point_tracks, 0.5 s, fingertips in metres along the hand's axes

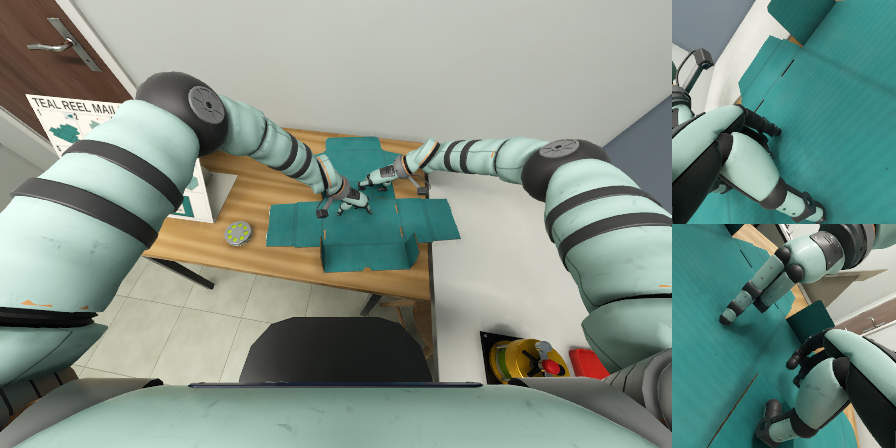R 110 -107 715, -21 35 91, -98 -3 -21, 25, tips 13 13 90, 13 65 91, 5 37 62. L 57 -34 675, -2 41 91, -100 4 -4, 57, tips 12 7 104, 13 -88 104, 5 -37 62. Base. Head 0 53. Camera 580, 0 -50 -87
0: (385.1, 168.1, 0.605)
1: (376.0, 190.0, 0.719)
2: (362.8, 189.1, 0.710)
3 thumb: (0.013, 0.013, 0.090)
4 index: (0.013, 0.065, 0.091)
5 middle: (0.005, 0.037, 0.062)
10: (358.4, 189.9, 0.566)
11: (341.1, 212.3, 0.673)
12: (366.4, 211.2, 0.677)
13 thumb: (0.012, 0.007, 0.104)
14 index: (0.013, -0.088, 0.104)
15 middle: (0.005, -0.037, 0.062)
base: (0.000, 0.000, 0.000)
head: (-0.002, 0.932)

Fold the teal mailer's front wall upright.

0: (395.8, 150.1, 0.529)
1: (384.2, 178.1, 0.643)
2: (369.1, 176.0, 0.635)
3 thumb: (0.014, 0.013, 0.090)
10: (357.1, 192.8, 0.576)
11: (341.5, 214.6, 0.684)
12: (365.1, 213.5, 0.686)
13 thumb: (0.016, 0.003, 0.104)
14 index: (0.014, -0.092, 0.101)
base: (0.000, 0.000, 0.001)
